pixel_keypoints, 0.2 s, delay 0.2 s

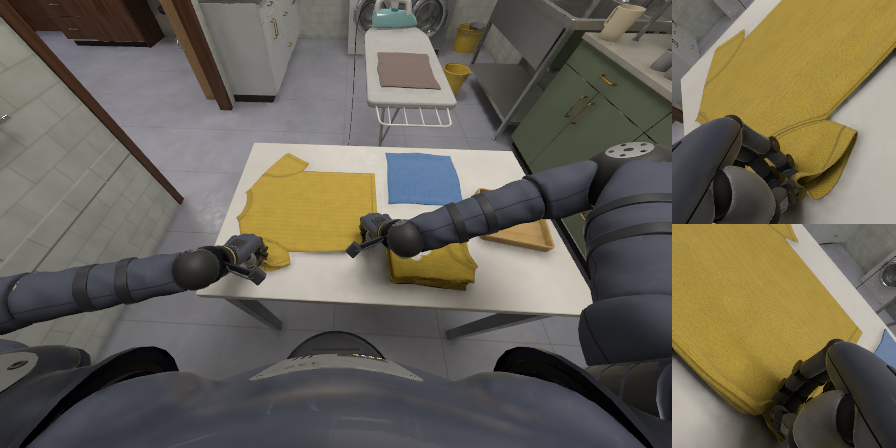R 91 48 654, 0 52 85, -30 -82 50, 0, tips 16 46 121, 20 59 125, 4 58 125, -12 54 122, -28 56 109. L -211 103 618, 0 54 84, -22 82 -53, 0, tips 18 -46 121, 24 -57 125, 4 -51 122, -12 -51 122, -28 -53 110. Base. Head 0 57. Camera 591, 0 -54 -84

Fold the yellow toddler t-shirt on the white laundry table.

R536485499531525494529518495t502518491i500485494m500492497r500500500l500500500 L407515487421555484423545485t501482491i497517493m500502499r500500500l500499500 B500500500 E499500
